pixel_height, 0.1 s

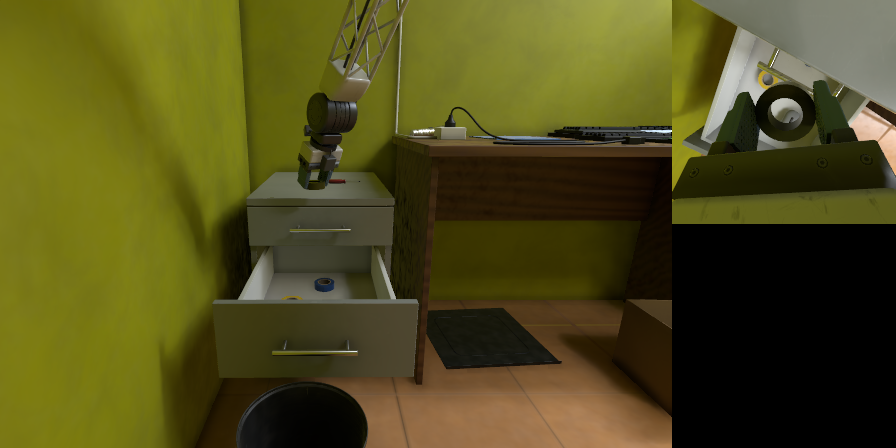R -60 152 986, -27 90 35, 80 0 61, 54. Camera 498, 0 27 96, 100 0 0

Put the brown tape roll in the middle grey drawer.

R323194312499501499490
